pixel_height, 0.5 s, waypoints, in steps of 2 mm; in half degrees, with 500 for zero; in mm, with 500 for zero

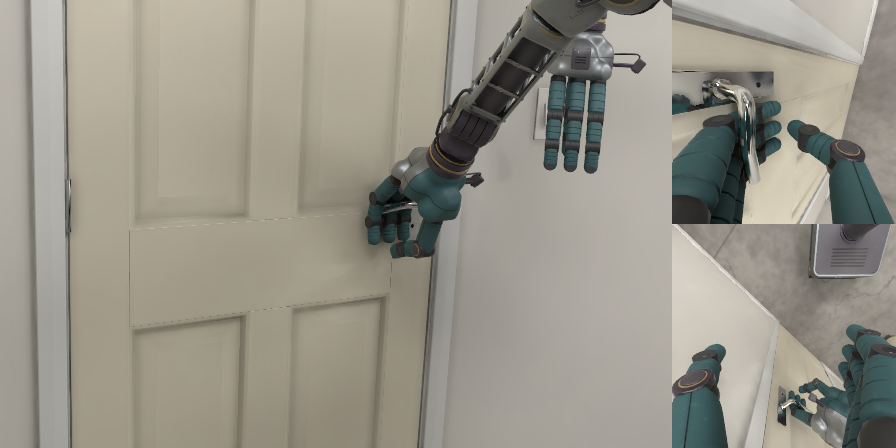R 477 207 1771, 0 100 0, -23 0 -97, 202, tips 0 -119 232, 37 116 235, 0 116 235, -37 116 235. L 141 405 1775, -31 77 56, 42 64 -64, 9, tips 0 21 232, 37 -17 235, 0 -17 235, -37 -17 235. Camera 1356, 1 21 98, 100 -5 0

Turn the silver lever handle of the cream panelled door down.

R569150575t500500500i500500500m500500500r500500500 L405249463521500466491t500491500i500509500m500502499r500501500
